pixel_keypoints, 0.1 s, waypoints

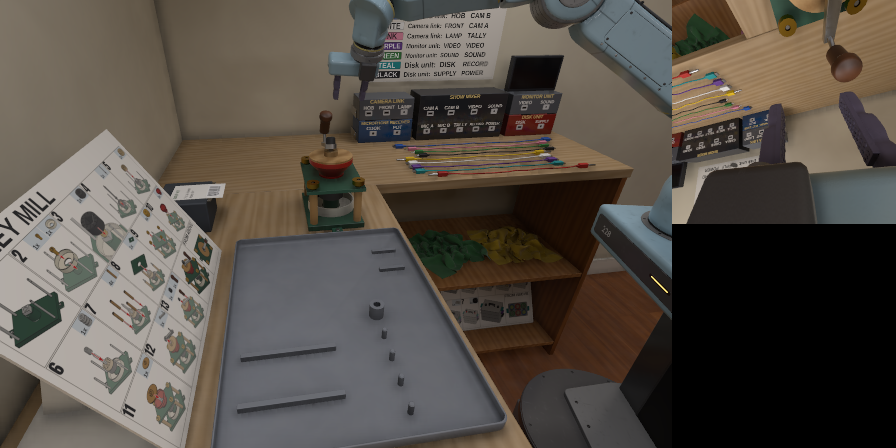R 54 -295 868, -11 62 78, -99 -1 -14, 48. Camera 451, 0 -86 -50

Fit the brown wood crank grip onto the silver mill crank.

R530228536534318490506306516
